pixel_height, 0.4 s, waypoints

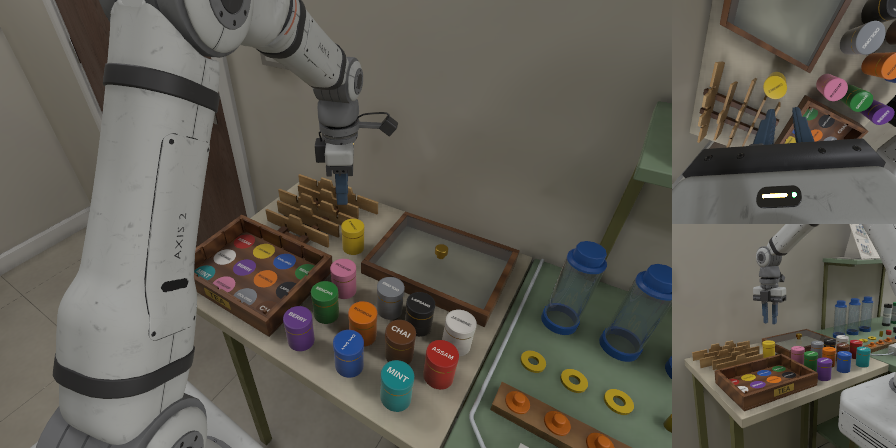R -9 469 675, 0 100 -1, -5 -1 -100, 24. Base. Camera 627, -3 63 78, 100 5 0

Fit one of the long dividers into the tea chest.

R316184105501556500500 B500500500
